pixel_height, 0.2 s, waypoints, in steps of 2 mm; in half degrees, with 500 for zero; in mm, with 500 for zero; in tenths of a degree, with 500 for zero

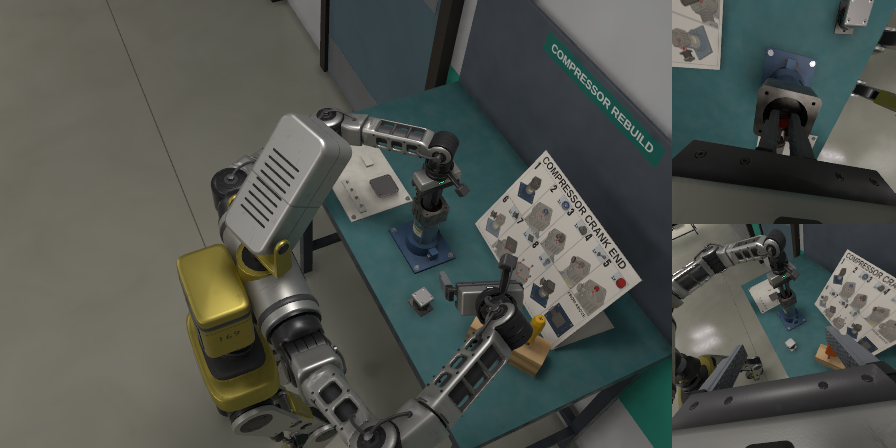R 301 1090 668, -6 59 81, 100 0 7, 110. L 288 1349 1053, 1 100 1, -91 1 -41, 15. Base. Camera 2343, 3 81 59, 100 -3 0

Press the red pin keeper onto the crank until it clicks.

R473276626 L430200498500500500485 B500500500
